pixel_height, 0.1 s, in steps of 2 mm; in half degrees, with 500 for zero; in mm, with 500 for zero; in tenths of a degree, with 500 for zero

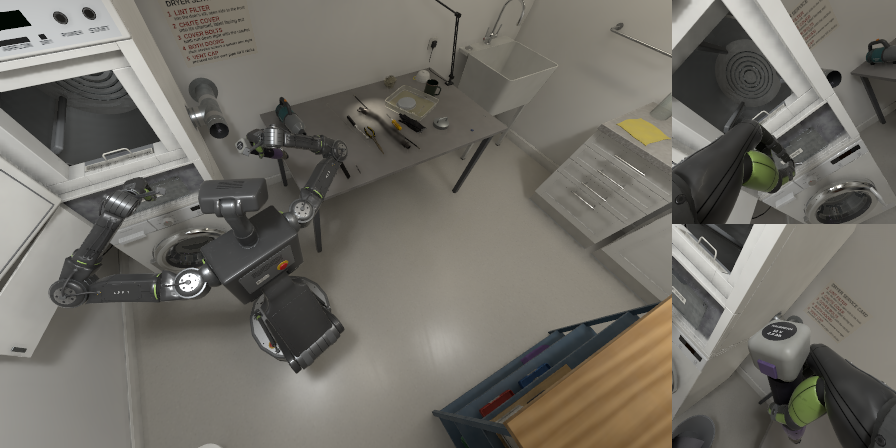R -326 780 853, -18 96 21, -65 -28 71, 33, tips 15 19 124, 21 66 125, 4 68 125, -11 70 121, -28 90 109. L -674 778 607, -14 95 28, 41 31 -85, 0, tips 15 -36 125, 16 -58 125, 7 -44 68, -10 -42 61, -21 -40 55. Base. Camera 1965, 1 85 53, 100 -1 0

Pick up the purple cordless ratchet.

R256150594501500499485t497518496i500499500m500489495r500498500l500500500 L151195593500500500501t500495499i501505498m500500500r500500500l500500500 B521540488
